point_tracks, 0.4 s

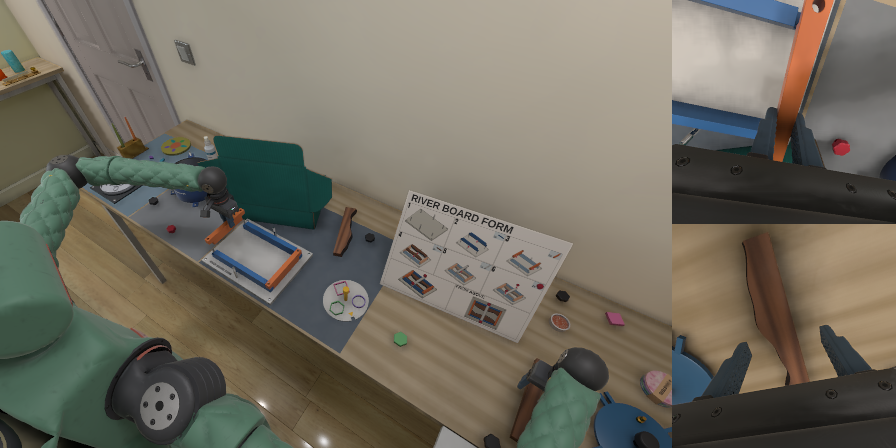R 532 450 876, 1 66 75, -78 -47 42, 79. L -398 -5 1244, 1 66 75, -84 -40 36, 17. Base. Camera 1039, -1 -66 -75
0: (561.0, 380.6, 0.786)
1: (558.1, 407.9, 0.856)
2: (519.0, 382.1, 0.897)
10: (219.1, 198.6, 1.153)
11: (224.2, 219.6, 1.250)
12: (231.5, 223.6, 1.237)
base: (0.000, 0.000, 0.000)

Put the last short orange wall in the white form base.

0: (560.9, 380.4, 0.786)
1: (558.0, 407.8, 0.856)
2: (518.9, 381.9, 0.897)
10: (222.0, 206.1, 1.184)
11: (228.4, 227.0, 1.278)
12: (232.2, 229.1, 1.270)
